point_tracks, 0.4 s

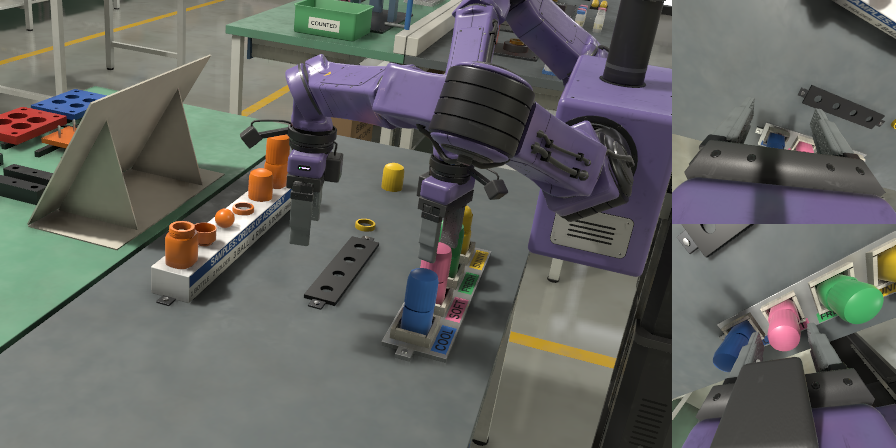R 166 36 1297, -9 90 42, 58 -30 76, 64. L -46 0 1195, -9 90 42, 15 -41 90, 80. Base. Camera 682, 9 -90 -42
0: (448.7, 176.5, 1.246)
1: (424.9, 253.6, 1.265)
2: (449.7, 237.0, 1.329)
10: (310.1, 147.3, 1.145)
11: (310.1, 209.7, 1.240)
12: (298.0, 237.1, 1.150)
base: (0.000, 0.000, 0.000)

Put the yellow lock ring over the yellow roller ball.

0: (436.7, 135.6, 1.279)
1: (414.8, 211.1, 1.298)
2: (437.1, 197.2, 1.360)
10: (310.6, 147.2, 1.144)
11: (310.4, 209.6, 1.240)
12: (298.4, 237.0, 1.150)
